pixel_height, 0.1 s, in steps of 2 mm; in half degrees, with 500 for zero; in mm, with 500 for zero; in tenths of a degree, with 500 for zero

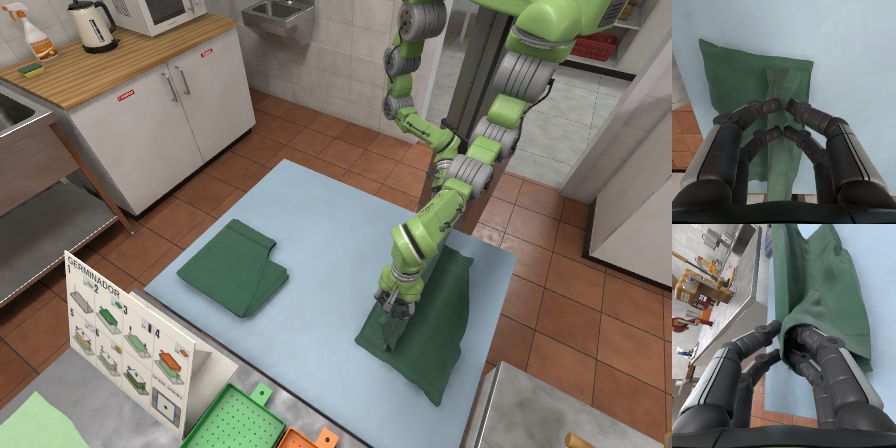R 353 795 686, -4 44 -90, -59 71 38, 0, tips 20 -8 148, 18 6 148, -18 6 148, -18 -9 148. L 145 757 368, -1 100 -3, -86 1 51, 0, tips 19 5 146, 18 -11 145, -18 -9 145, -18 6 146. Base. Camera 1764, 0 77 64, 100 -1 0

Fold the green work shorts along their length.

R440211487498507487500t499532480i500458469m500458469r500541471 L382296508502500500499t500475484i500536477m500534478r500463473
